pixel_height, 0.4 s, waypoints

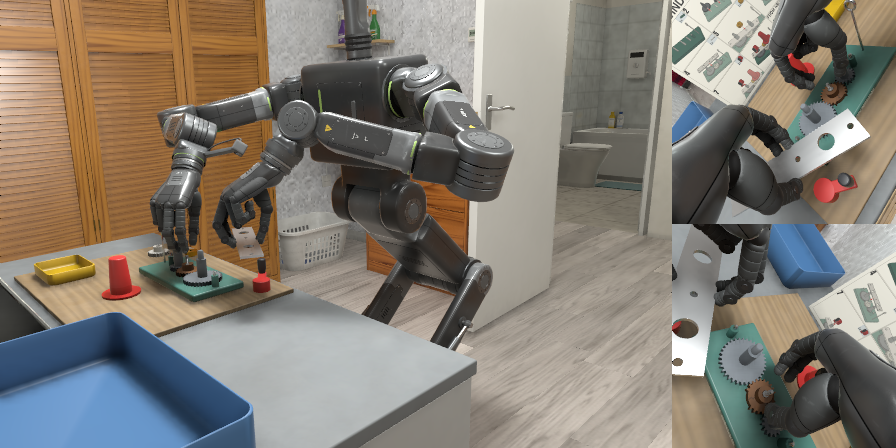R -292 274 1000, 0 100 0, -21 0 -98, 32, tips 15 23 125, 24 70 125, 6 70 126, -10 41 66, -21 39 60. L -166 251 934, 0 100 0, 97 0 25, 32, tips 15 -24 124, 24 -71 125, 7 -71 125, -10 -43 56, -22 -42 51. Base. Camera 361, -1 24 97, 100 3 0

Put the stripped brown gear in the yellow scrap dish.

R187261049500500500501t500500500m500500500l499500500 L245237111500500500486t503472491i499515497m499514496r500500500l501500500 B500500500
